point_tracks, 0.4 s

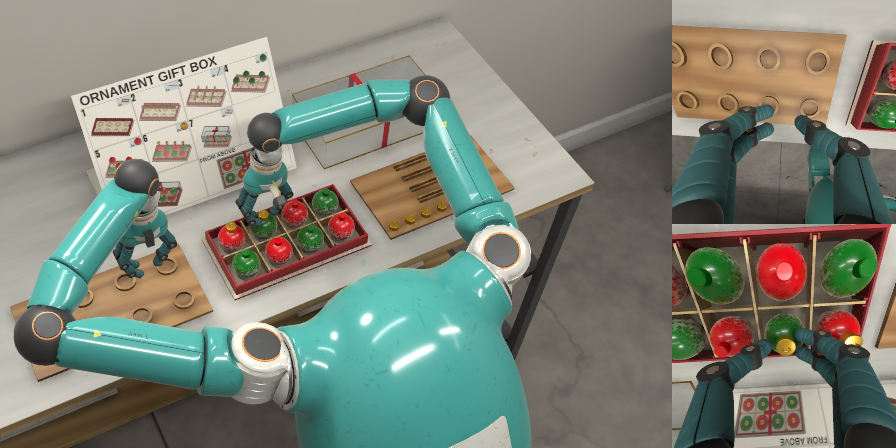R -145 -23 1873, -8 62 78, -88 32 -35, 26, tips 0 -22 146, 12 21 147, -12 21 147. L -352 73 1715, -9 62 78, 88 -32 35, 23, tips 0 21 145, 12 -19 146, -12 -19 147. Base. Camera 1543, 5 -62 -79
0: (264.7, 172.8, 1.779)
1: (273.8, 208.3, 1.881)
2: (253.4, 215.5, 1.865)
3: (0.000, -0.022, 0.146)
4: (0.012, 0.021, 0.147)
5: (-0.012, 0.021, 0.147)
10: (141.1, 222.1, 1.621)
11: (156.8, 258.6, 1.722)
12: (135.1, 266.2, 1.707)
13: (0.000, 0.021, 0.145)
14: (0.012, -0.019, 0.146)
15: (-0.012, -0.019, 0.147)
base: (0.000, 0.000, 0.000)

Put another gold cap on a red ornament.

0: (265.3, 166.5, 1.765)
1: (274.2, 202.9, 1.866)
2: (254.1, 209.8, 1.851)
3: (0.000, -0.021, 0.146)
4: (0.012, 0.020, 0.147)
5: (-0.012, 0.020, 0.147)
10: (141.1, 222.1, 1.621)
11: (156.8, 258.5, 1.722)
12: (135.1, 266.1, 1.707)
